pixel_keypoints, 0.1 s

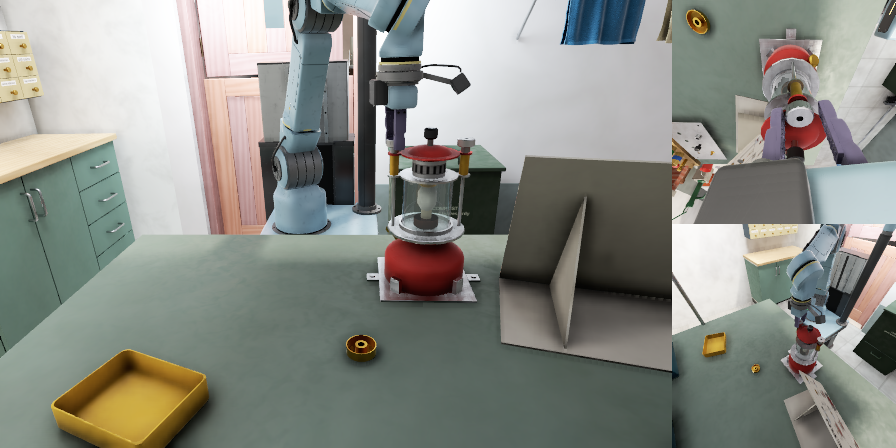R 99 -131 688, 3 92 38, -17 -37 91, 35. Base. Camera 405, -3 -92 -39

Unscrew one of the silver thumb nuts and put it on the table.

R557256500553381501559371499 B500500500
